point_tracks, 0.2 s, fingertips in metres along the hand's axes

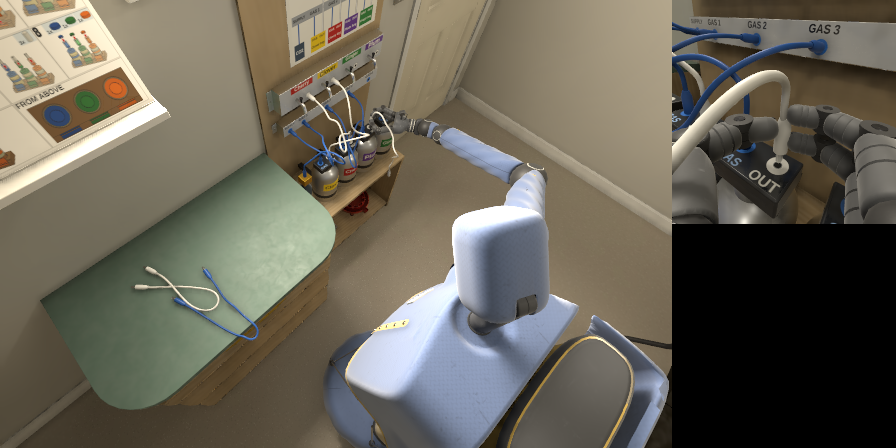R 161 -494 1566, -97 -20 12, 23 -88 42, 7, tips 0 -16 159, 15 11 160, -15 14 161. Base. Camera 1950, 5 -48 -88
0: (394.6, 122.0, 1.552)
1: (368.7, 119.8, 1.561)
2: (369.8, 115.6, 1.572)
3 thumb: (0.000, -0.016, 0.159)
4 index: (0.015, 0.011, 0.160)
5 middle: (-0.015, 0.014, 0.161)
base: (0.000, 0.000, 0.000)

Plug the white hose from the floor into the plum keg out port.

0: (394.6, 122.8, 1.555)
1: (368.9, 120.1, 1.565)
2: (369.7, 116.9, 1.574)
3 thumb: (0.000, -0.003, 0.151)
4 index: (0.015, 0.000, 0.154)
5 middle: (-0.015, 0.002, 0.155)
